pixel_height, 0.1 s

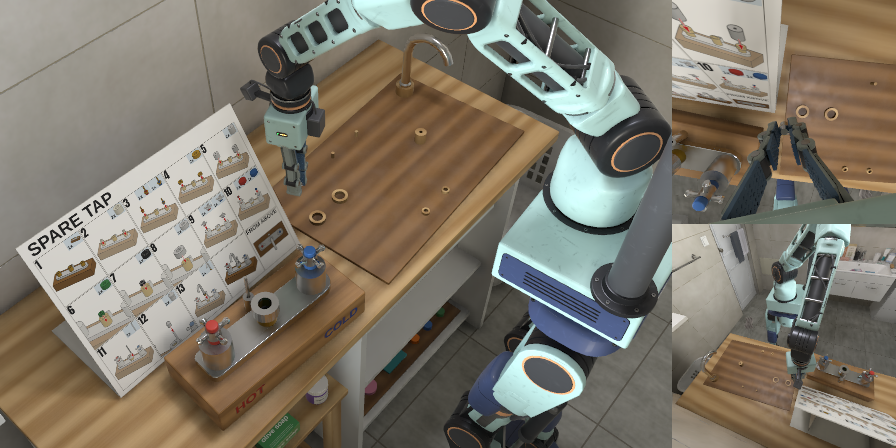R -77 975 924, 0 100 0, 30 0 96, 15. Base. Camera 1126, -1 76 65, 100 1 0

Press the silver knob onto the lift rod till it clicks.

R283193170499517500492 B500500500
